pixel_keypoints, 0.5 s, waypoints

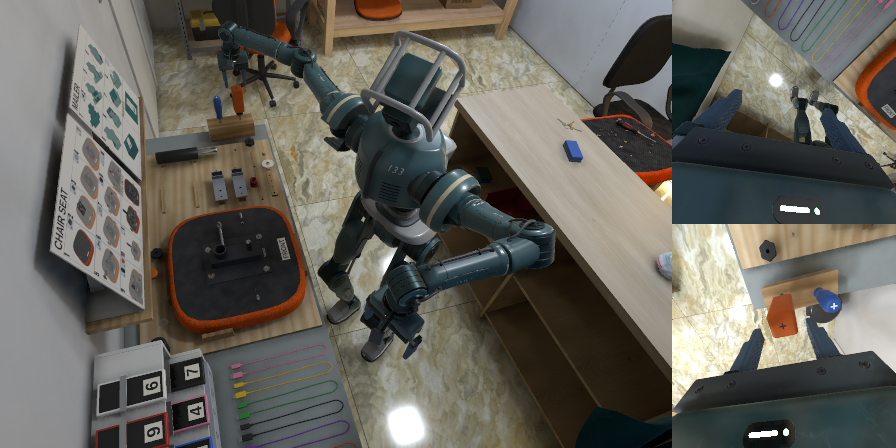R -401 -562 1722, -7 62 78, -94 22 -25, 60. L 115 242 959, -7 62 78, -66 -62 43, 110. Base. Camera 1277, 7 -62 -78

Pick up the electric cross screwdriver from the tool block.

R398256511410293511390297511 B500500500
